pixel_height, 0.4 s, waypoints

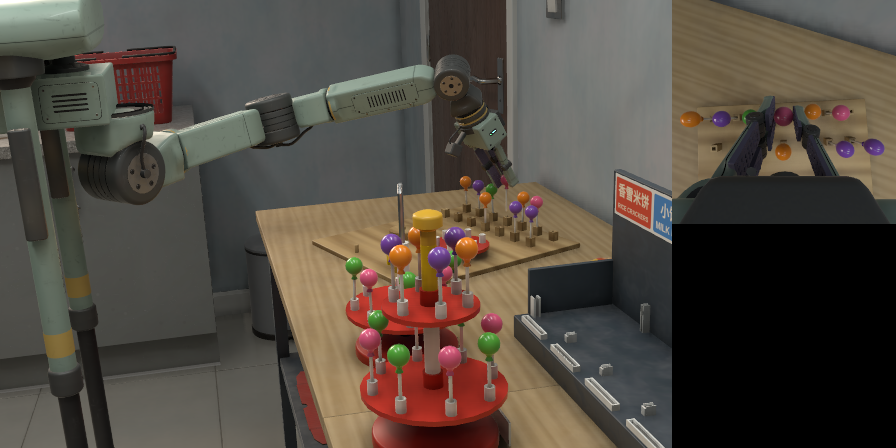R 318 429 1744, 45 87 22, 45 0 -89, 22. Base. Camera 544, -2 28 96, 100 6 0

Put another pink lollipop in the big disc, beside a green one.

R492158167500510500496 B500500500
